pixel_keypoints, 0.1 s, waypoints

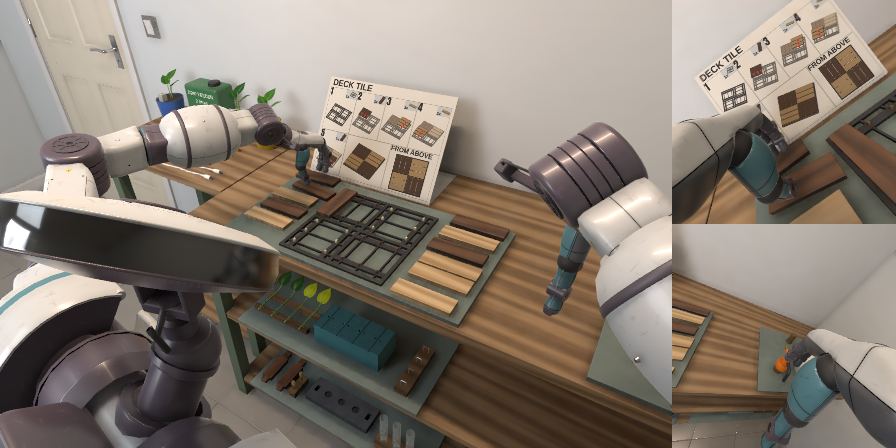R 354 83 674, 6 82 58, 86 -34 39, 119, tips 21 -14 152, 30 130 154, 6 130 155. L -62 -151 1421, 14 73 66, -63 59 -51, 51, tips 21 -22 154, 30 -94 155, 6 -93 154. Base. Camera 753, -6 -82 -57

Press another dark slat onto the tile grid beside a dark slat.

R773481500717616499781559501t500500500i500500500m500500500 L471375493468438488486418492t500500500i500500500m500499500 B500500500
